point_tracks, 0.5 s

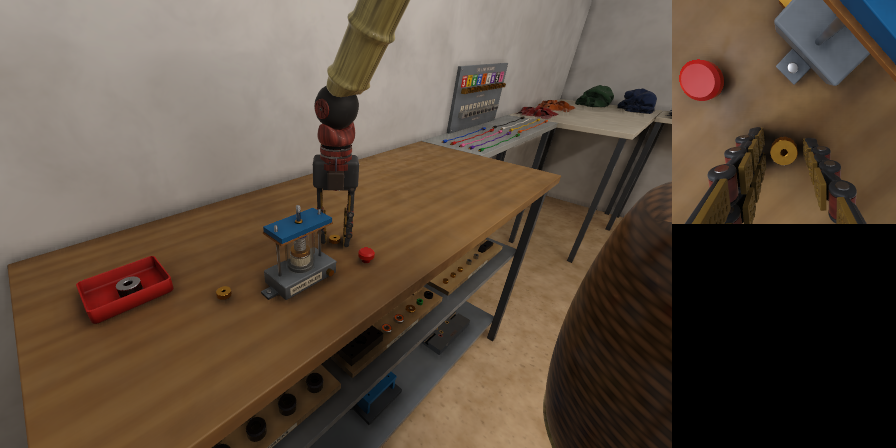R -3 23 750, -1 87 49, -100 -1 -1, 38. Camera 409, 1 -87 -49
0: (334.6, 184.0, 0.691)
1: (346.6, 233.3, 0.750)
2: (321.2, 233.0, 0.750)

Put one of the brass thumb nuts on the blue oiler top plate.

0: (334.6, 184.0, 0.691)
1: (340.1, 233.2, 0.750)
2: (327.7, 233.1, 0.750)
